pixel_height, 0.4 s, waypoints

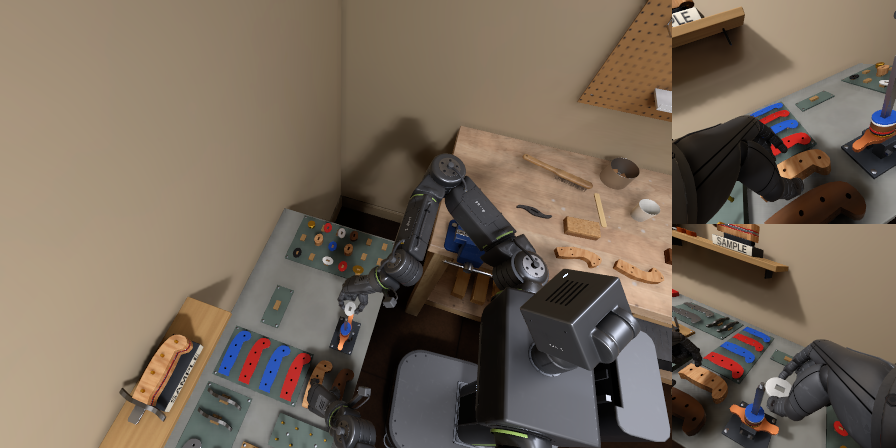R 29 937 302, -15 91 -39, -94 -2 33, 14, tips 13 21 104, 13 57 105, 5 38 53, -9 35 47, -18 35 43. L -35 1039 127, 10 92 39, 93 5 -37, 24, tips 13 -14 104, 13 -64 106, 6 -36 62, -8 -34 55, -18 -33 50. Base. Camera 1122, -1 86 51, 100 1 0

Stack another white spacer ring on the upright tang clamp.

R345316185499501501486t501515496i501486496m500500500r500500500l501499501 L325385083t500500500i500500500m500500500r500500499l500500500 B500500500
